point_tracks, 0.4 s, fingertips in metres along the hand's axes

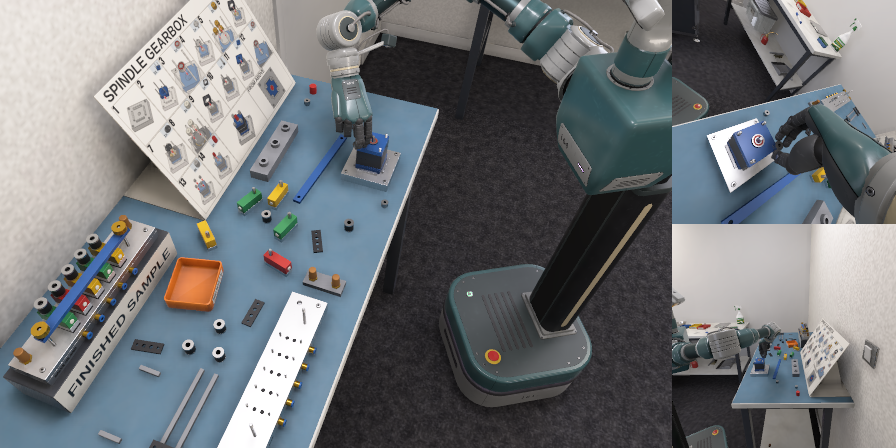R 48 -187 1161, 1 61 79, 25 76 -60, 13, tips 17 34 124, 24 63 126, 6 60 125, -10 43 56, -22 42 51. Base. Camera 915, 0 -61 -79
0: (358.7, 91.8, 1.067)
1: (355.1, 131.5, 1.171)
2: (359.3, 141.6, 1.152)
3 thumb: (0.017, 0.034, 0.124)
4 index: (0.024, 0.063, 0.126)
5 middle: (0.006, 0.060, 0.125)
6 ring: (-0.010, 0.043, 0.056)
7 little: (-0.022, 0.042, 0.051)
base: (0.000, 0.000, 0.000)

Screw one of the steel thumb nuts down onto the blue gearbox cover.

0: (358.1, 90.4, 1.064)
1: (347.8, 133.2, 1.163)
2: (365.5, 137.9, 1.154)
3 thumb: (0.016, 0.030, 0.124)
4 index: (0.023, 0.065, 0.126)
5 middle: (0.006, 0.065, 0.125)
6 ring: (-0.010, 0.041, 0.063)
7 little: (-0.021, 0.040, 0.055)
